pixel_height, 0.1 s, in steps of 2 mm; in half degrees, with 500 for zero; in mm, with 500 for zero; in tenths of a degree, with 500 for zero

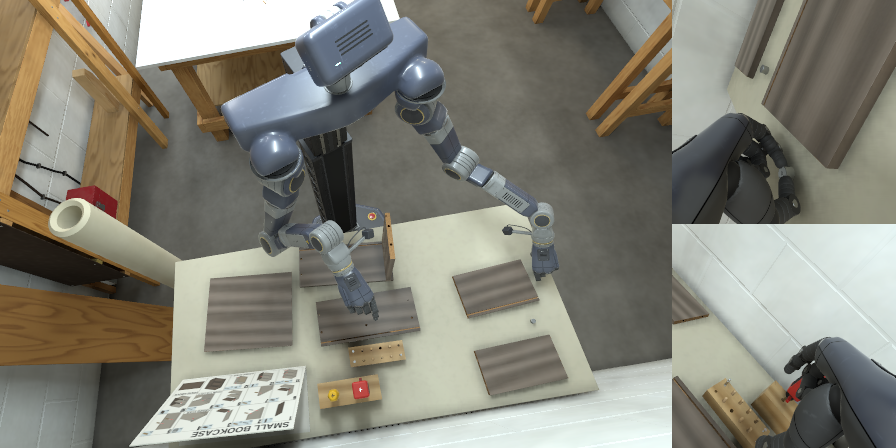R 7 984 182, 15 96 -25, 47 -29 -83, 51, tips 15 2 124, 15 92 126, 7 44 74, -10 40 66, -22 40 59. L 615 1249 342, 35 93 -4, 11 0 99, 2, tips 18 -33 106, 19 -58 108, 6 -44 67, -10 -40 59, -21 -40 54. Base. Camera 2031, -7 91 40, 100 8 0

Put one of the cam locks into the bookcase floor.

R366303524500500500501i500501500m500500500r500500500l500500500 L537268393500500500498t500498499i501504498m500500500r500499499l500500500 B500500500
